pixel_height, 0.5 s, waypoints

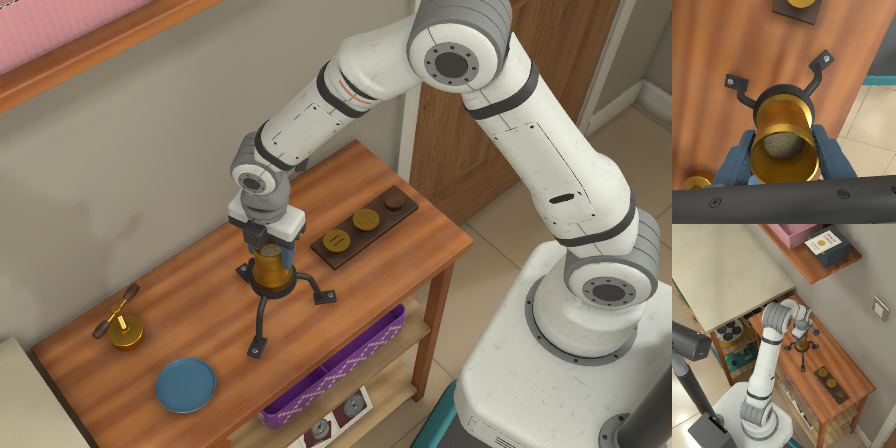R -100 1053 706, 0 100 0, 89 0 -46, 53. Base. Camera 1221, 0 81 59, 100 -1 0

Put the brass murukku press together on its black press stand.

R270253168500623500491 B500500500
